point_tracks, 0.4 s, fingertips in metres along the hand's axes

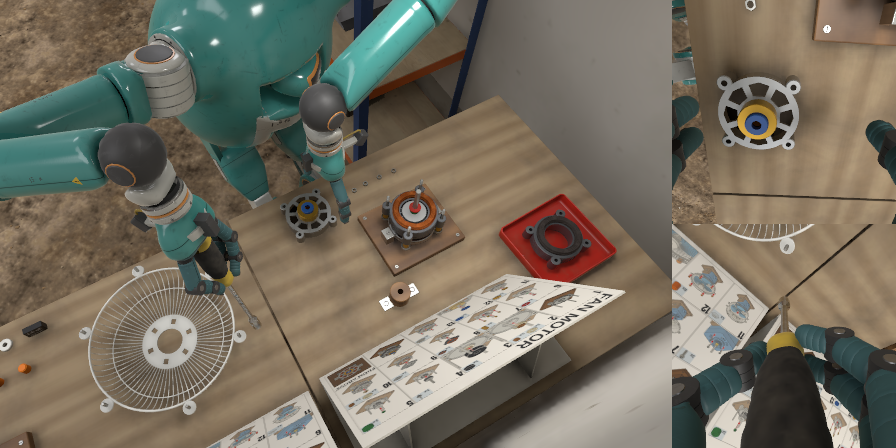R -166 77 722, 26 66 70, 26 -75 60, 15, tips 0 -17 145, 12 15 146, -12 16 146. L -15 -64 953, 2 48 88, 48 77 -43, 112, tips 0 65 145, 12 -64 147, -12 -64 146. Base. Camera 930, -3 -47 -88
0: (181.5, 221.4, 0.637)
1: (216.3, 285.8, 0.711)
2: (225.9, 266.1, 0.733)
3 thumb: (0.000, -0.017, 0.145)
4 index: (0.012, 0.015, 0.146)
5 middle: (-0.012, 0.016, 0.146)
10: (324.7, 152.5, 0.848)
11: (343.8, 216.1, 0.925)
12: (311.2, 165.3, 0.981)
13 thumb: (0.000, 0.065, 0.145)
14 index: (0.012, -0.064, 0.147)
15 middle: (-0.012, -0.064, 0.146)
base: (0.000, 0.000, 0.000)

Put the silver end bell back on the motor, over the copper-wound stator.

0: (181.4, 221.2, 0.637)
1: (218.4, 281.4, 0.715)
2: (224.0, 270.0, 0.728)
3 thumb: (0.000, 0.005, 0.135)
4 index: (0.012, -0.002, 0.139)
5 middle: (-0.012, -0.002, 0.138)
10: (302.1, 162.6, 0.885)
11: (321.5, 223.1, 0.963)
12: (291.8, 173.3, 1.019)
